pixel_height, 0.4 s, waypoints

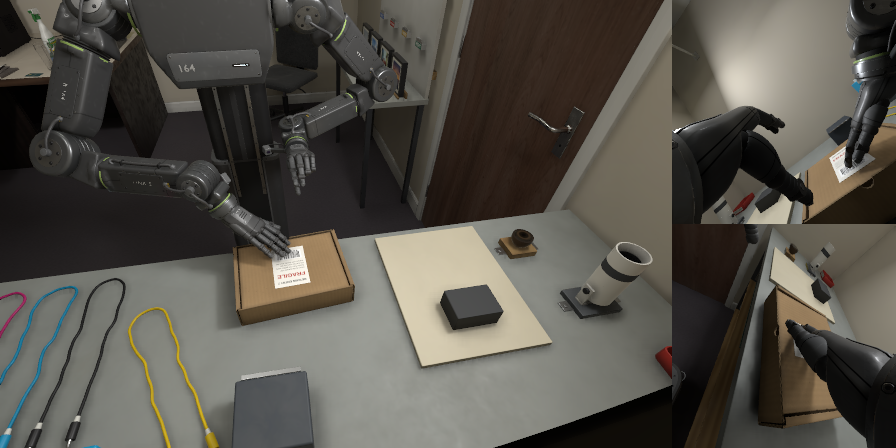R -193 592 559, -3 100 1, 97 3 -26, 25, tips 46 87 63, 22 120 81, 4 129 86, -15 122 82, -34 103 71. L -87 480 641, 15 65 -75, -13 76 63, 81, tips 12 10 103, 20 -89 104, 5 -90 105, -8 -34 56, -18 -33 50. Base. Camera 650, 0 68 73, 100 0 0

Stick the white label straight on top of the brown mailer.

R255246046500500500500t499500500i500500500m500501498r500500500l500500500 L297186169t500500501i500500500m500500500l500500500 B500500500
